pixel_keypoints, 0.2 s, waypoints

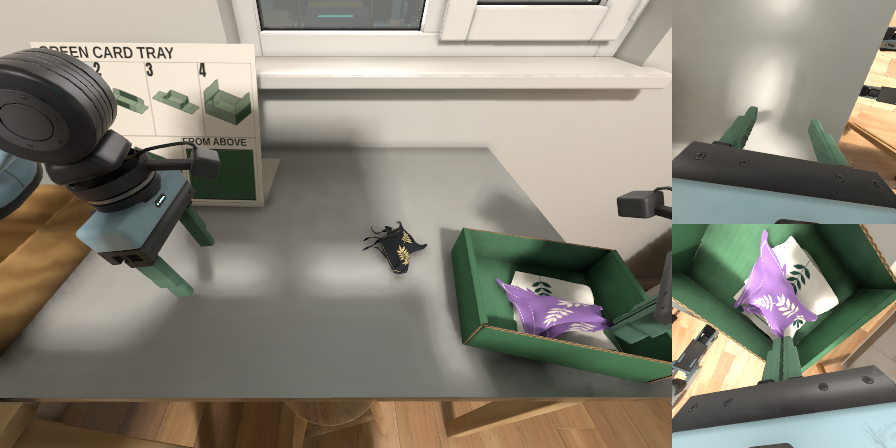R 349 124 302, 0 70 72, 73 -49 47, 2. L -195 51 348, 14 69 71, 0 71 -70, 72. Base. Head 0 46. Camera 1148, 0 -70 -72

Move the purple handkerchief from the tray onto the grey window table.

R892542446797645464800630458 L295454501 B500500500 E500497
